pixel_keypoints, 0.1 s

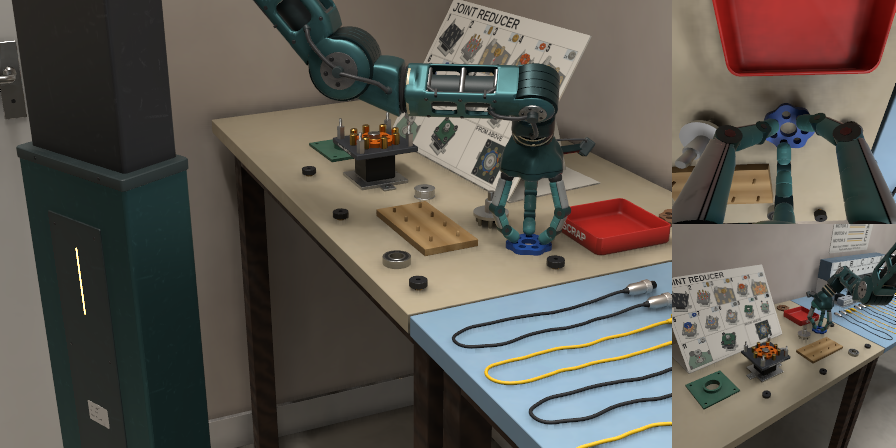R 291 9 1553, 3 93 38, -19 38 -91, 28, tips 0 -16 153, 22 13 153, -21 12 152. Base. Camera 1477, -3 -93 -38

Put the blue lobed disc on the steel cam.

R694400501691504501690522501t500500500i500500500m500500500 B500500500
